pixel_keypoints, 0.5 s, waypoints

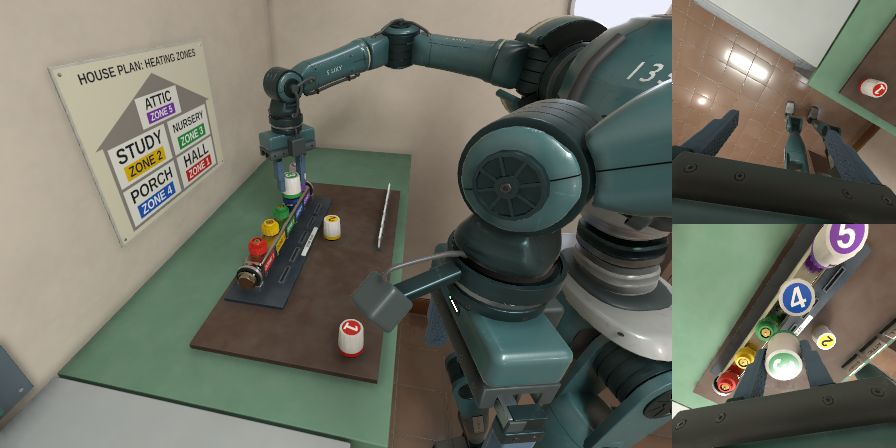R -101 -94 791, 0 84 55, 78 -34 52, 41. L 106 144 301, 0 84 54, -7 -54 84, 110. Base. Camera 520, 0 -84 -54

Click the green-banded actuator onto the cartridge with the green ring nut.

R436369503432450506452441499 L655593500 B500500500
